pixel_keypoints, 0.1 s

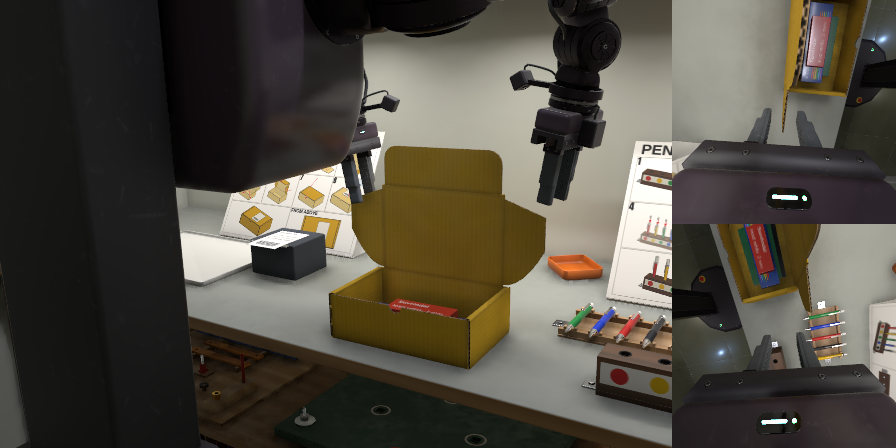R 307 -43 990, -10 93 34, 68 -18 71, 35. L 48 -53 1238, 21 97 11, -56 21 -80, 36. Base. Camera 1264, -5 -97 -25

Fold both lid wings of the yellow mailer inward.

R726330534700454532713444535 L513369501518473501535465501 B500500500
